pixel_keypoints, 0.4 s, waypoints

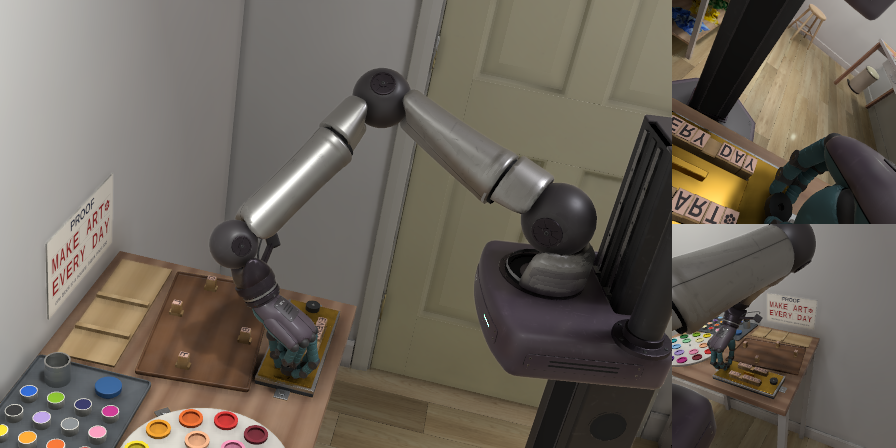R -79 233 1501, -15 85 51, 93 29 -22, 18, tips 15 31 124, 24 63 125, 5 64 125, -10 43 56, -22 42 51. Base. Camera 1005, 14 -85 -51

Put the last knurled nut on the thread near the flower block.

R462620501452700504453713497t501517494i499493498m500489495r500499500l501499500 B500500500
